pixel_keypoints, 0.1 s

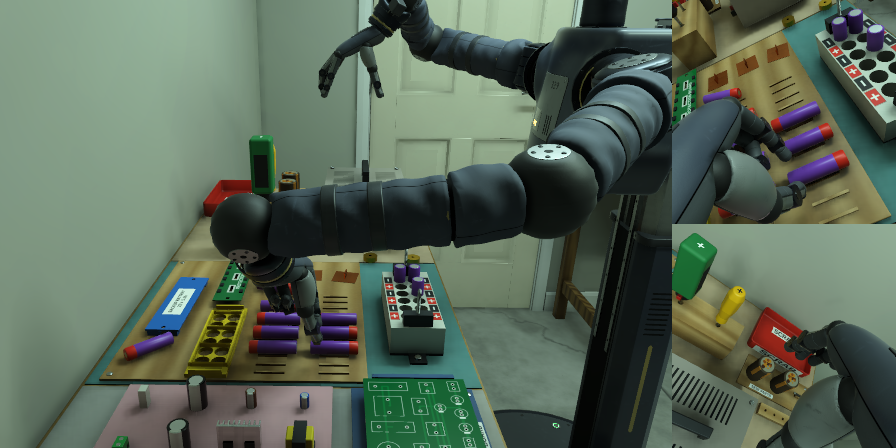R 34 -281 1157, -1 94 35, -100 -3 6, 96, tips 15 -12 123, 21 106 124, 4 106 125, -13 107 122, -28 104 102. L -28 138 731, 27 90 34, 1 36 -93, 11, tips 16 -28 125, 15 -66 125, 6 -43 74, -10 -41 65, -22 -39 60. Base. Camera 430, 1 -94 -35

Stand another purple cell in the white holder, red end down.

R516213500 L452537503478664499479644505t500500500i500500500m500500500r500500500l500500500 B500500500
